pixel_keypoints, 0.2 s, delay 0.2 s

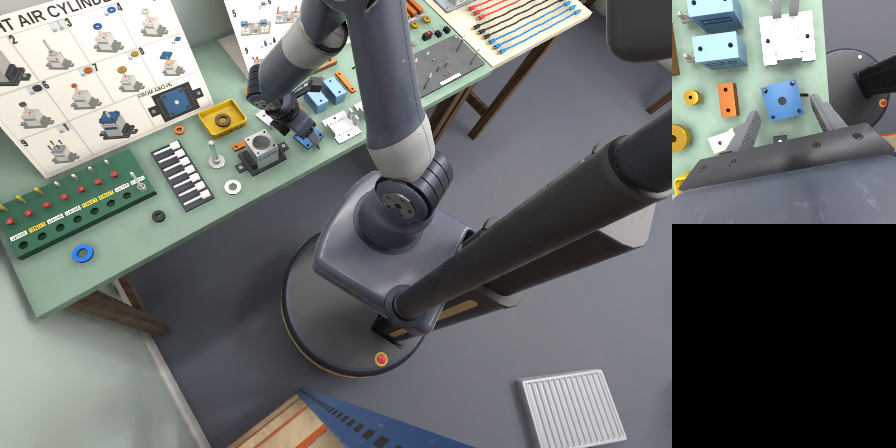R -81 -234 919, 24 13 96, 72 64 -27, 74. Base. Camera 1608, 13 -39 -91

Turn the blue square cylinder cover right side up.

R450338523455352520479383520 B500500500
